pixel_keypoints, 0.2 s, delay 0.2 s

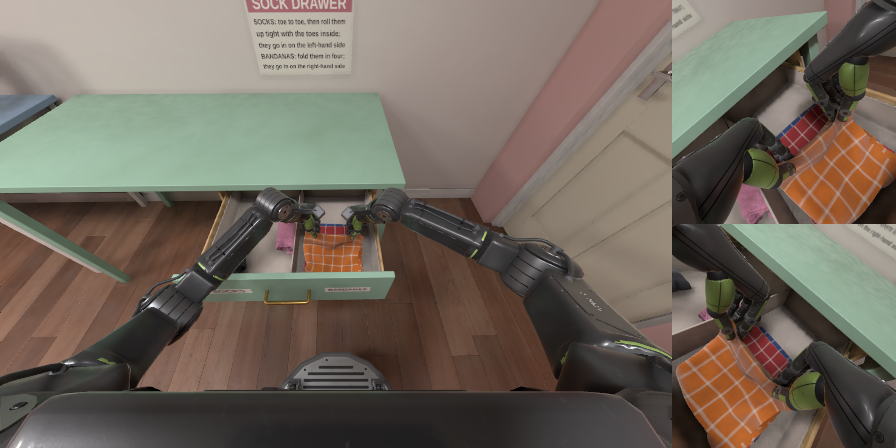R 51 31 718, -15 73 66, -35 -67 66, 0, tips 17 37 126, 22 50 126, 6 52 127, -12 43 120, -27 48 109. L -67 27 717, 15 72 67, -32 68 -66, 0, tips 17 -37 125, 22 -51 126, 8 -51 127, -13 -47 122, -27 -49 109. Base. Head 0 52. Camera 696, 0 -61 -79

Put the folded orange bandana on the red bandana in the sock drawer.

R520464570515511555513506555t503539481i496479490m499487493r500500500l500501500 L472462571477510551480503560t503465482i496522489m496513493r500499500l500500500 B500500500
